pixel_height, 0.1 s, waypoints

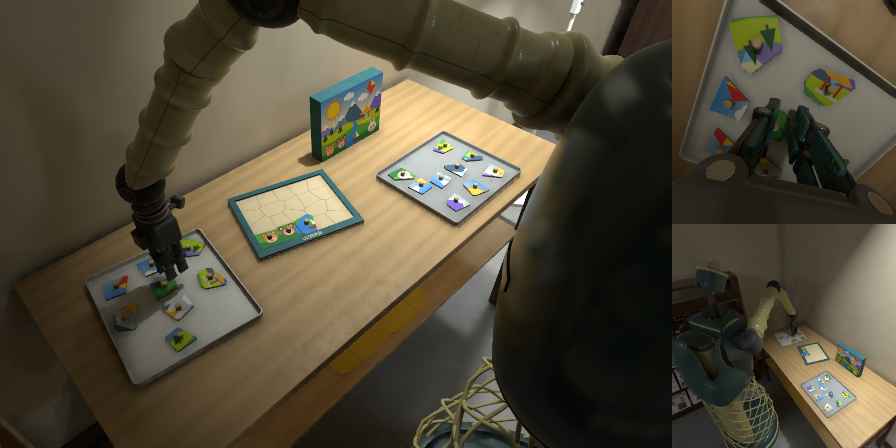R -358 796 695, 1 100 0, 76 -1 -64, 22. Base. Camera 859, 0 69 72, 100 0 0

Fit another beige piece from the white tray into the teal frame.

R168266060500504501500 B500500500
